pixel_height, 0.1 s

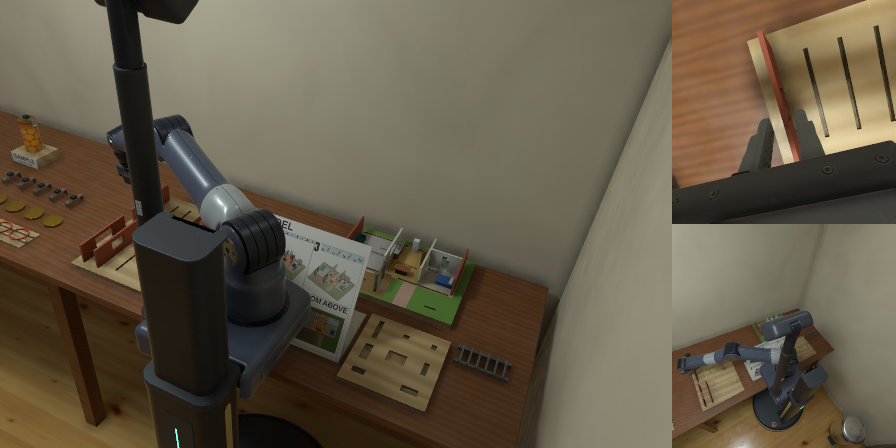R -522 977 1493, 11 96 25, 91 0 -41, 26. Base. Camera 1062, 5 57 82, 100 -8 0

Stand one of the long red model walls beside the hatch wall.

R146196066500501500490 B500500500
